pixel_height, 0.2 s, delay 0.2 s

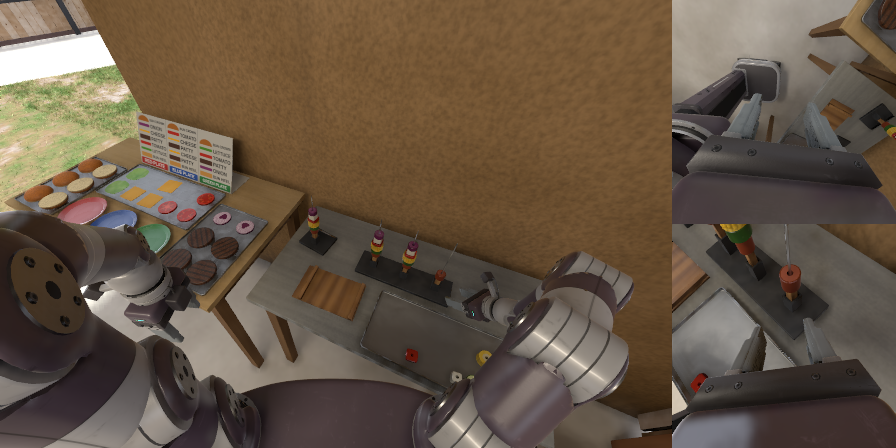R 391 796 418, -33 71 62, 88 -2 48, 54. L -308 525 226, 0 100 0, 10 0 99, 60. Base. Camera 908, 0 73 68, 100 0 0

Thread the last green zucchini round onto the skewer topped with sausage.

R466330094499480500500 B500500500
